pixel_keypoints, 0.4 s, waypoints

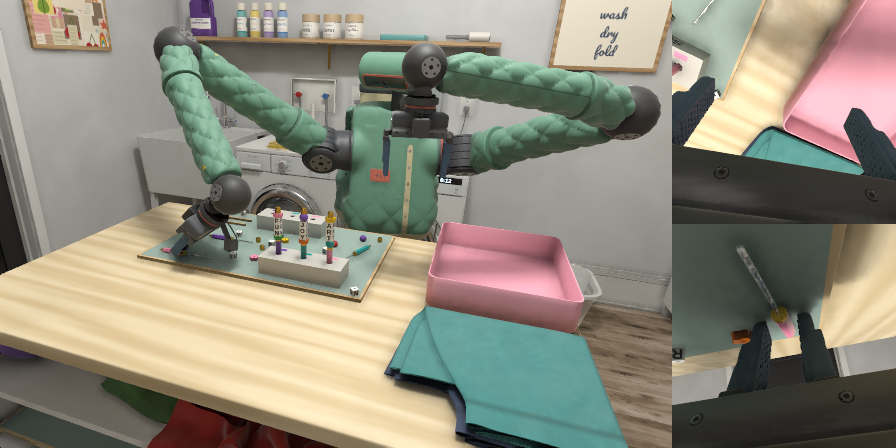R -372 56 1025, -69 57 44, -30 34 -89, 24. L 167 -113 914, -3 93 36, 100 5 -4, 110. Camera 1322, 3 -93 -36

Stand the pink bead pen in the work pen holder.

R372490501348529494341537507 L582333500607421500546417500
